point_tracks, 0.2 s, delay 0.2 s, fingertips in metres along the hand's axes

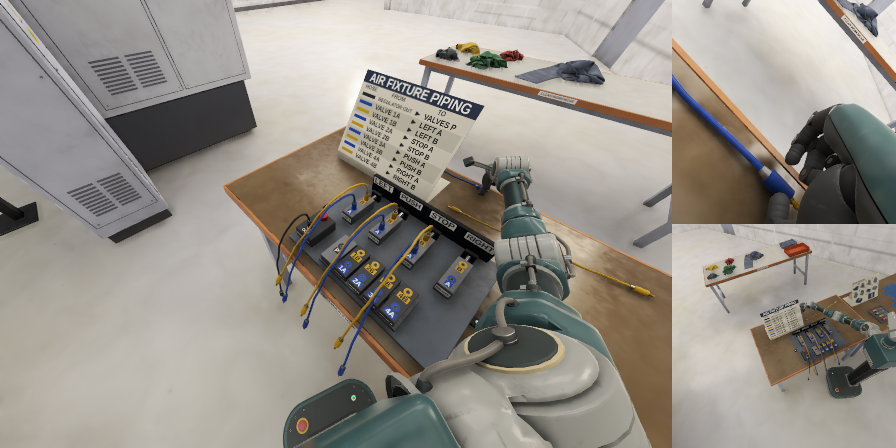R 541 -133 830, 11 53 84, 50 -76 41, 15, tips 17 26 106, 17 68 108, 6 44 74, -10 40 66, -21 39 60. Base. Head -23 50. Camera 1424, 0 -63 -77
0: (496.8, 162.4, 0.730)
1: (479.8, 190.4, 0.823)
2: (482.0, 183.8, 0.837)
3 thumb: (0.017, 0.026, 0.106)
4 index: (0.017, 0.068, 0.108)
5 middle: (0.006, 0.044, 0.074)
6 ring: (-0.010, 0.040, 0.066)
7 little: (-0.021, 0.039, 0.060)
base: (0.000, 0.000, 0.000)
head: (-0.398, 0.880)

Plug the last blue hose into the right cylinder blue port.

0: (494.8, 166.9, 0.743)
1: (478.3, 193.9, 0.836)
2: (480.5, 187.3, 0.851)
5 middle: (0.006, 0.044, 0.075)
head: (-0.397, 0.878)
